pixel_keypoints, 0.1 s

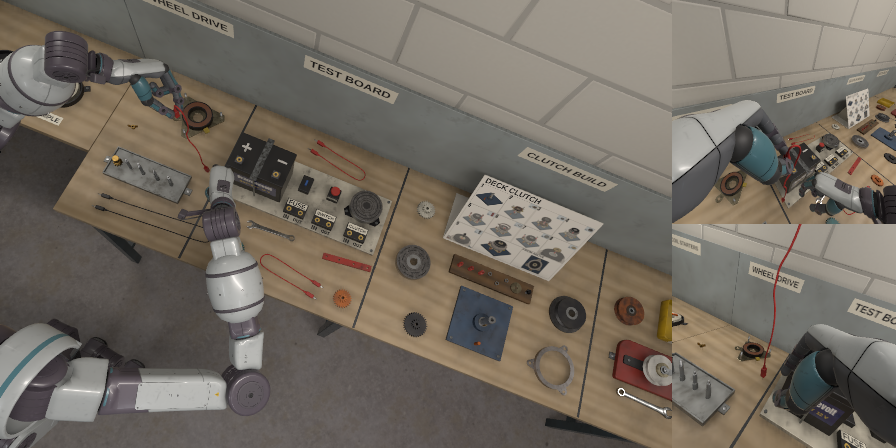R -367 -122 1437, -35 -2 94, 22 -97 6, 15, tips 21 33 153, 23 83 155, 9 55 93. L -407 -289 1184, 33 62 71, -62 71 -33, 0, tips 23 -45 153, 25 -71 155, 9 -56 79. Base. Camera 1585, 15 -30 -94

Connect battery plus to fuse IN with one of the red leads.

R386436511376449507381428509t500500500i500500500m500500500 L307265500333331499341321501t503486495i502514495m500500500 B500500500
